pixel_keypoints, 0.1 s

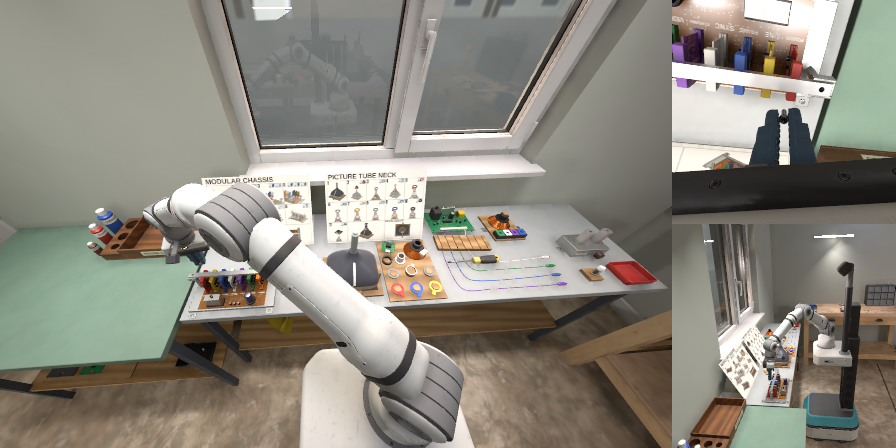R -451 122 742, -6 66 75, -95 19 -25, 8. Base. Camera 771, 0 -69 -72

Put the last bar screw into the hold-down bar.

R333528500354560497349564497 B500500500
